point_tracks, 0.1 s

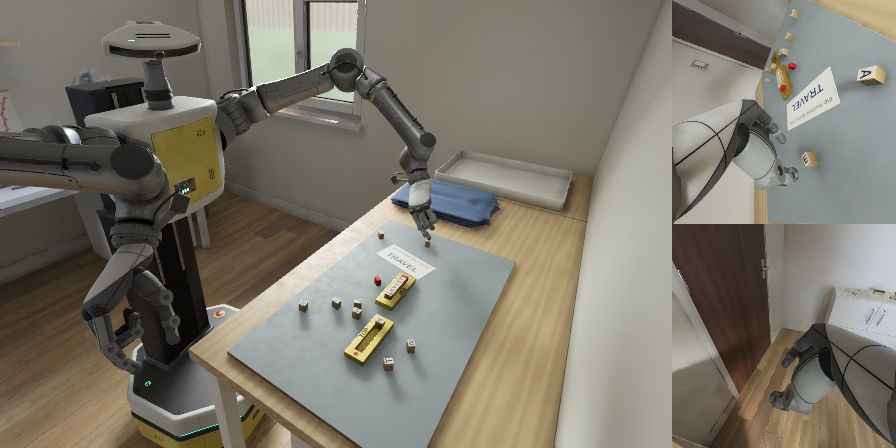R -251 171 497, 43 88 18, -53 41 -74, 26, tips 14 21 134, 17 80 135, 7 47 80, -11 44 71. L 280 21 1092, 45 86 24, 36 -43 83, 27, tips 14 -21 134, 16 -80 135, 7 -47 80, -11 -44 71. Base. Camera 622, 2 -87 -50
0: (104.3, 272.8, 0.476)
1: (166.7, 337.4, 0.514)
2: (136.1, 359.8, 0.480)
3: (0.014, 0.021, 0.134)
4: (0.017, 0.080, 0.135)
5: (0.007, 0.047, 0.080)
6: (-0.011, 0.044, 0.071)
10: (412.2, 194.8, 1.062)
11: (429.2, 226.5, 1.111)
12: (426.9, 233.3, 1.072)
13: (0.014, -0.021, 0.134)
14: (0.016, -0.080, 0.135)
15: (0.007, -0.047, 0.080)
16: (-0.011, -0.044, 0.071)
base: (0.000, 0.000, 0.000)

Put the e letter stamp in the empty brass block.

0: (104.0, 273.0, 0.475)
1: (166.6, 337.5, 0.514)
2: (136.0, 360.1, 0.480)
3: (0.014, 0.022, 0.134)
10: (412.4, 196.1, 1.066)
11: (429.8, 226.9, 1.117)
12: (427.3, 234.2, 1.079)
13: (0.013, -0.021, 0.134)
15: (0.007, -0.047, 0.079)
16: (-0.011, -0.043, 0.071)
